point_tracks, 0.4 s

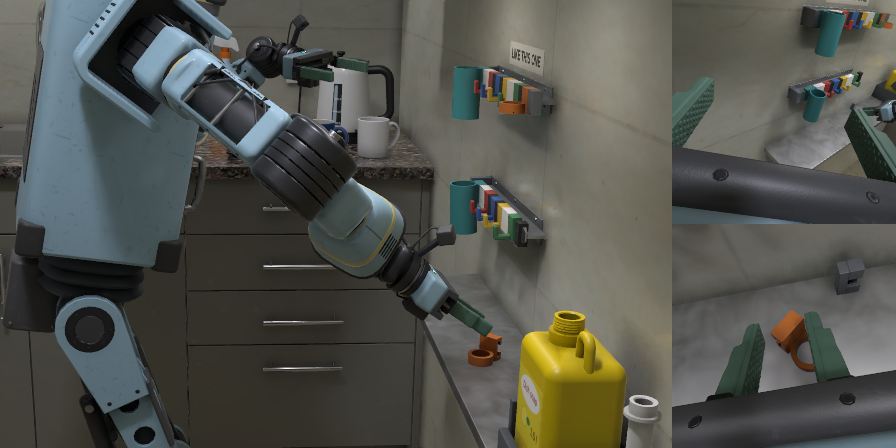R 216 148 1475, 80 55 24, 12 25 -96, 35. L 20 -309 1976, 81 23 -55, -59 28 -76, 110. Base. Camera 572, 2 -97 -25
0: (415.8, 278.5, 1.445)
1: (473.0, 314.7, 1.501)
2: (482.6, 327.2, 1.448)
10: (298.1, 62.0, 2.041)
11: (325.4, 75.5, 1.926)
12: (362.9, 65.3, 2.025)
base: (0.000, 0.000, 0.000)

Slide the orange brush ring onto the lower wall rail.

0: (424.0, 286.3, 1.408)
1: (468.7, 316.2, 1.491)
2: (490.0, 329.0, 1.439)
10: (298.1, 61.8, 2.041)
11: (325.4, 75.3, 1.926)
12: (362.9, 65.1, 2.025)
